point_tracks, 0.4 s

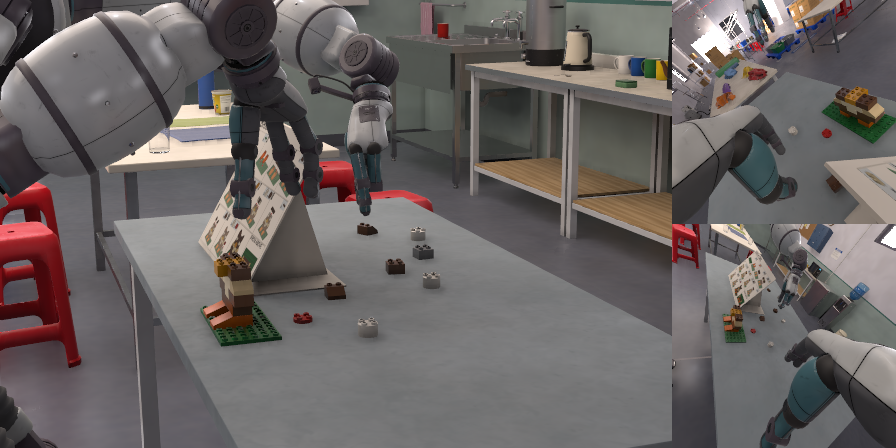R -78 -37 1345, 3 97 22, 43 -21 88, 119, tips 21 -14 152, 30 130 154, 6 130 155. L 47 -41 1889, 2 97 23, -6 -23 97, 27, tips 21 -25 153, 22 -90 155, 8 -54 93. Base. Camera 554, -2 -98 -22
0: (267.0, 93.0, 1.318)
1: (241.8, 203.5, 1.284)
2: (297.6, 181.9, 1.406)
3: (0.021, -0.014, 0.152)
4: (0.030, 0.130, 0.154)
5: (0.006, 0.130, 0.155)
10: (362.2, 128.9, 1.862)
11: (361.8, 196.2, 1.912)
12: (364.0, 201.8, 1.866)
13: (0.021, -0.025, 0.153)
14: (0.022, -0.090, 0.155)
15: (0.008, -0.054, 0.093)
base: (0.000, 0.000, 0.000)

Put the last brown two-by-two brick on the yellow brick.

0: (267.5, 93.0, 1.318)
1: (242.2, 203.4, 1.284)
2: (298.0, 181.9, 1.406)
10: (378.2, 132.9, 1.929)
11: (385.3, 198.0, 1.976)
12: (371.9, 203.0, 1.937)
13: (0.021, -0.026, 0.153)
14: (0.021, -0.090, 0.154)
15: (0.009, -0.054, 0.092)
